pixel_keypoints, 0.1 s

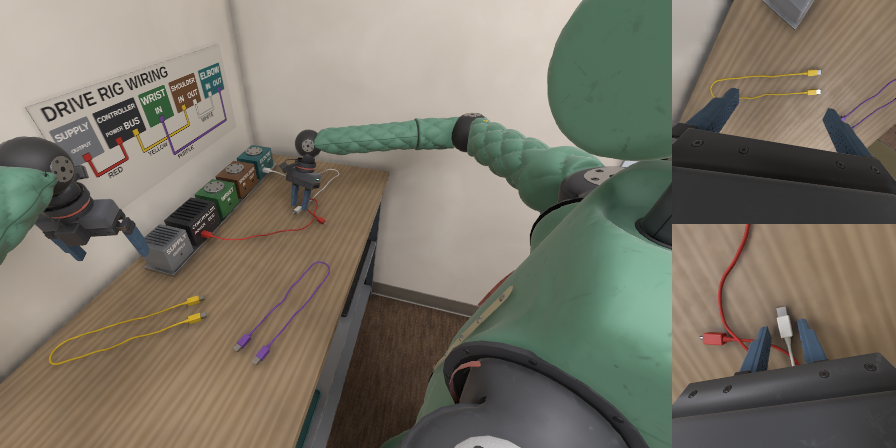R -127 -67 1084, -19 91 38, -83 -35 43, 36. L -439 54 615, -1 65 76, 100 -6 7, 110. Base. Camera 1485, 0 -77 -64

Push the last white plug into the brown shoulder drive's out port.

R468423507469477507456470506 L238477499
